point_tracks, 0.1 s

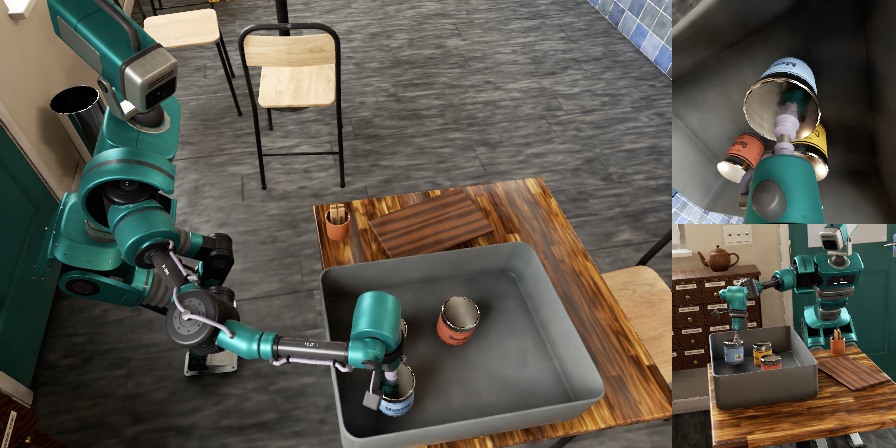R 103 273 821, 22 70 68, -97 14 18, 0. Camera 915, -2 -63 -78
0: (382.3, 339.9, 0.740)
1: (398.3, 374.9, 0.819)
2: (387.1, 375.8, 0.822)

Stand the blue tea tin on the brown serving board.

0: (384.0, 323.6, 0.704)
1: (401.0, 362.1, 0.783)
2: (389.3, 363.2, 0.787)
